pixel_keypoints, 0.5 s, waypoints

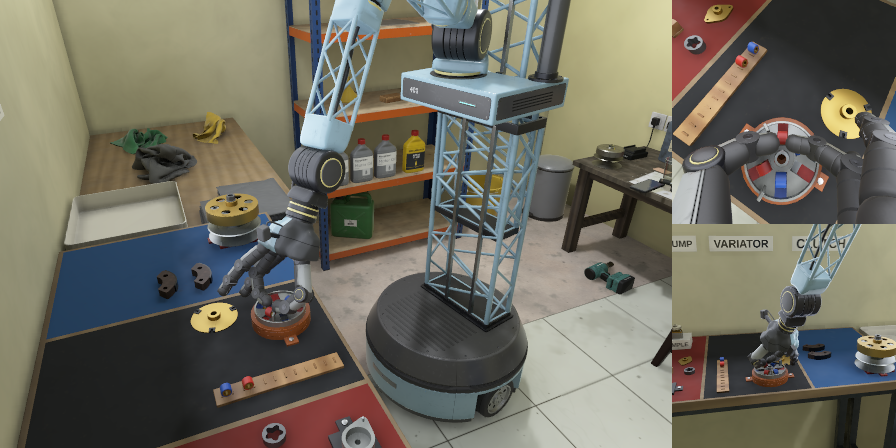R -125 158 911, -32 95 2, -78 -28 56, 6, tips 0 -18 158, 30 100 174, 0 12 160, -30 100 174. Camera 616, -2 -88 -47

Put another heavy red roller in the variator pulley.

R453533502437625503429619499t500503498m500494497
